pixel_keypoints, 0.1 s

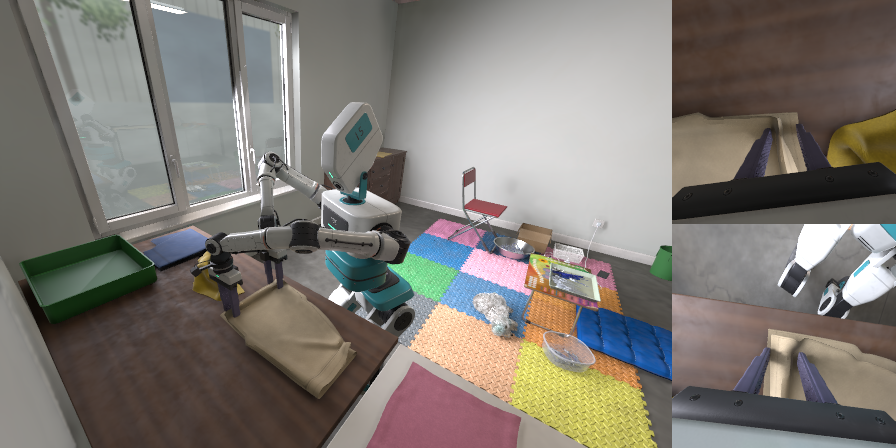R -248 240 1141, 3 93 36, 79 20 -58, 50. L -368 304 990, 3 93 37, -79 -20 58, 45. Base. Camera 1478, 3 -91 -41

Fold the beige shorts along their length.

R436548501 L391584502391621505402634499 B500500500
